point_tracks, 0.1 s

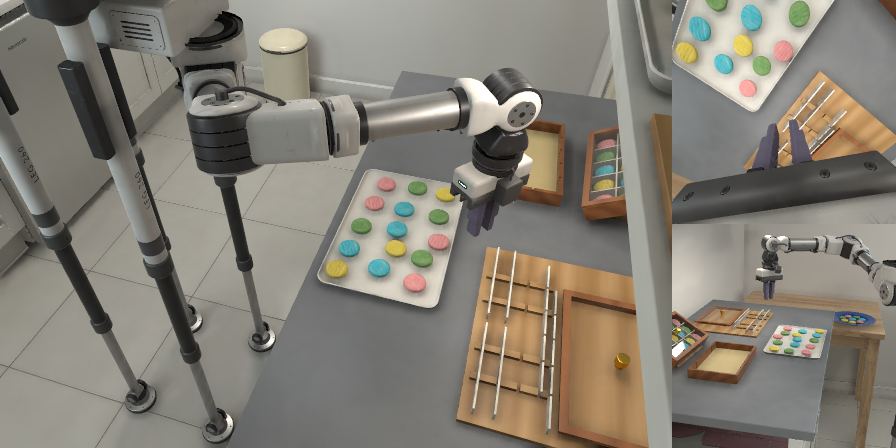R 228 0 862, 2 72 70, 86 -37 36, 16. Base. Camera 758, -2 -72 -69
0: (493.4, 162.7, 0.778)
1: (470.5, 227.4, 0.855)
2: (487.9, 219.0, 0.868)
base: (0.000, 0.000, 0.000)

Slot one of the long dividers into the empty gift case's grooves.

0: (511.9, 171.6, 0.787)
1: (486.5, 233.7, 0.866)
2: (505.8, 227.6, 0.875)
